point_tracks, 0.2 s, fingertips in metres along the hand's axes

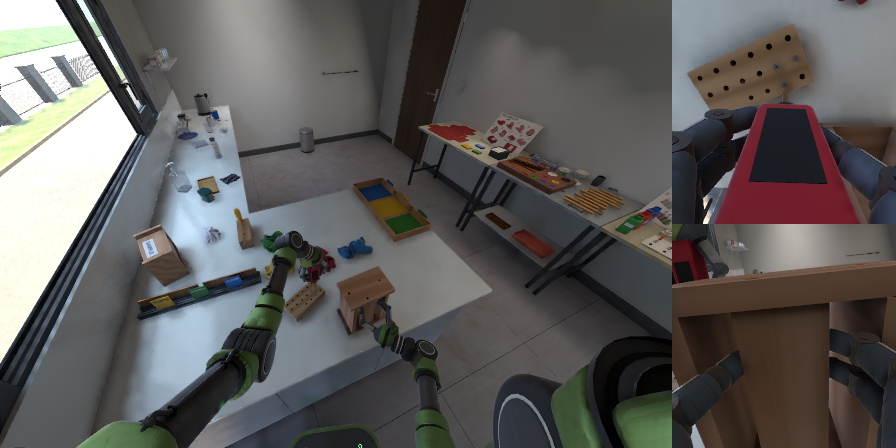R 131 316 865, -42 -63 66, 91 -28 31, 53, tips 0 -34 144, 12 36 146, -12 36 146. L -94 214 936, 0 73 68, 94 -23 25, 35, tips 0 27 144, 12 -26 146, -12 -24 146. Base. Head -6 43. Camera 1827, 0 -73 -69
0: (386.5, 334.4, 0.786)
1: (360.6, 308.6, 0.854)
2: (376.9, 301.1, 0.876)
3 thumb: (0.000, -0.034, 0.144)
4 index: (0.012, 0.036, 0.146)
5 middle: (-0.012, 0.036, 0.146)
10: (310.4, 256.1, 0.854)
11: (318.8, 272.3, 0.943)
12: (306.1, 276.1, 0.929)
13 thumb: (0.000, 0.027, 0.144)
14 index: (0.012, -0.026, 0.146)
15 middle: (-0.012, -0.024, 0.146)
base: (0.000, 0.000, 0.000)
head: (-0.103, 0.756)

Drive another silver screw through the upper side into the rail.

0: (386.6, 334.3, 0.786)
1: (362.2, 307.8, 0.856)
2: (375.2, 301.8, 0.874)
3 thumb: (0.000, 0.005, 0.128)
4 index: (0.012, 0.005, 0.137)
5 middle: (-0.012, 0.005, 0.137)
10: (310.5, 257.6, 0.861)
11: (317.1, 274.1, 0.948)
12: (307.9, 276.9, 0.938)
13 thumb: (0.000, -0.009, 0.126)
14 index: (0.012, 0.003, 0.135)
15 middle: (-0.012, 0.005, 0.134)
